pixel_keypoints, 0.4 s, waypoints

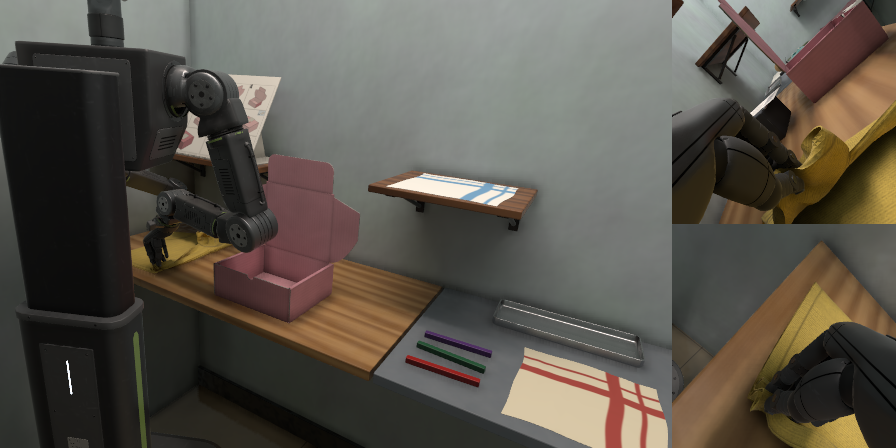R -515 111 1230, 7 97 22, -87 -5 50, 0, tips 13 34 105, 18 44 106, 3 41 106, -11 38 102, -23 40 92. L -430 28 1424, 34 94 5, -80 26 54, 0, tips 12 -31 104, 18 -40 105, 3 -40 105, -11 -38 102, -23 -40 92. Base. Camera 528, 7 -95 -29

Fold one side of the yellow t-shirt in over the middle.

R309497511322557504317557504t507544469i497474485m502486492r500500500l500500500 L354467511364519513368517513t507459473i496525485m502511493r500500500l500500500 B500500500
